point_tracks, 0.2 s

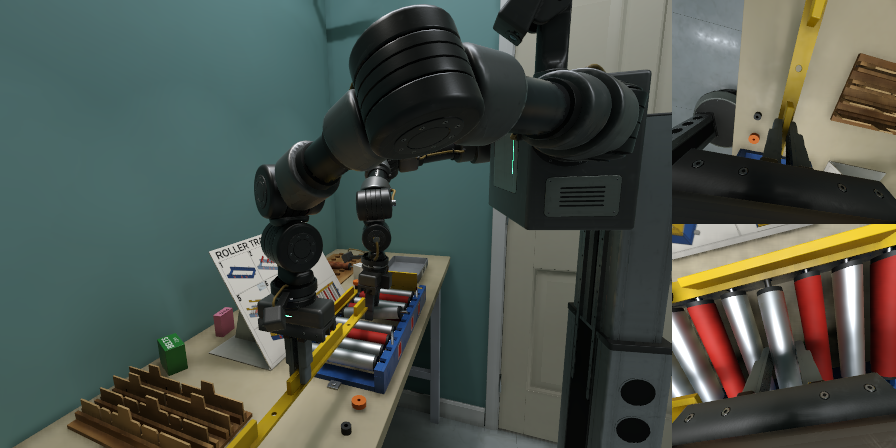R 94 231 883, -3 98 22, 41 -19 89, 31. L -56 233 529, 5 98 18, -91 -3 41, 7. Base. Camera 452, -5 -98 -18
0: (373.3, 267.8, 0.857)
1: (367.6, 315.2, 0.860)
2: (373.6, 307.1, 0.906)
10: (294.3, 299.7, 0.507)
11: (292.0, 369.7, 0.534)
12: (307.0, 373.4, 0.523)
base: (0.000, 0.000, 0.000)

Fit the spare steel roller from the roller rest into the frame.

0: (371.6, 268.2, 0.858)
1: (366.5, 314.3, 0.868)
2: (370.9, 308.5, 0.900)
10: (294.1, 299.4, 0.507)
11: (293.9, 369.8, 0.533)
12: (304.9, 372.5, 0.525)
